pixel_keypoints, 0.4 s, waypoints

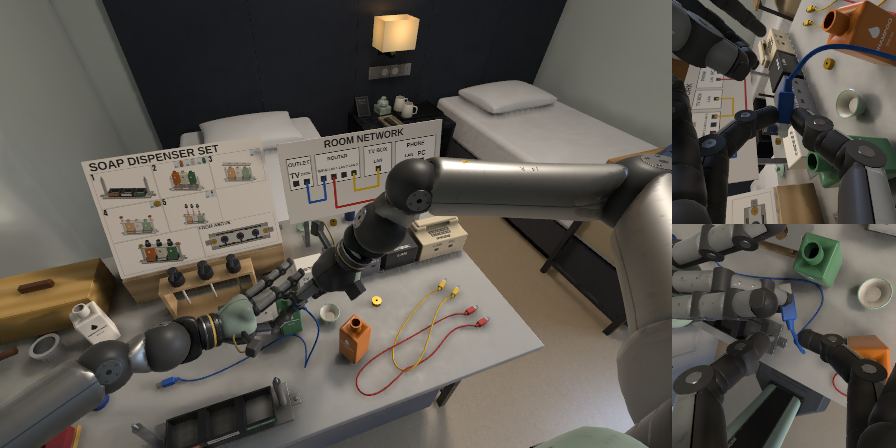R -50 141 612, -49 59 64, 68 -20 70, 22, tips 0 -21 145, 23 102 130, 0 19 146, -23 102 129. L -93 165 650, 80 -15 58, -9 93 36, 7, tips 0 14 144, 23 -84 143, 0 -11 146, -23 -84 143. Base. Camera 1540, 0 -74 -68

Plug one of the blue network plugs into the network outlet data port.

R503564519463616510481603517t500499500i500501500m500500500r500500500 L397646500454624498454611502t500491496i500495497m500515493r500495497 B500500500
